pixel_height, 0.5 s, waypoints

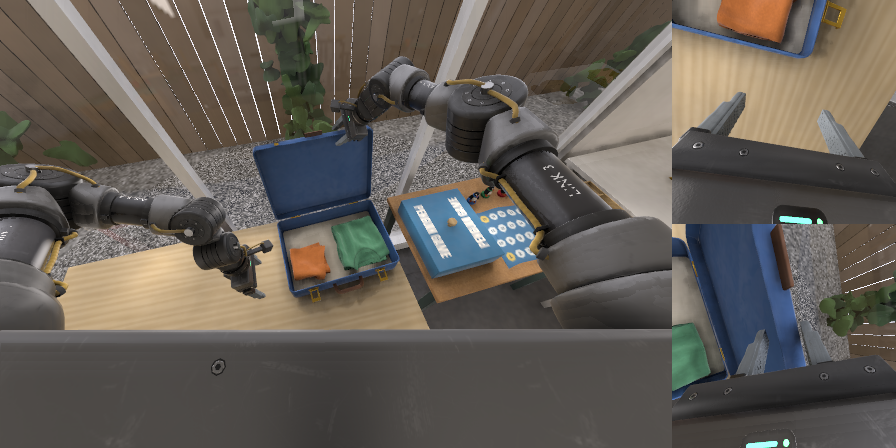R 6 484 657, -49 79 36, -23 -52 82, 43. L -231 654 217, 13 99 3, 28 0 -96, 96. Base. Head 0 58. Camera 838, 0 85 53, 100 0 0

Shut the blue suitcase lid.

R335137343500500500499 L258277184500500501500 B500500499
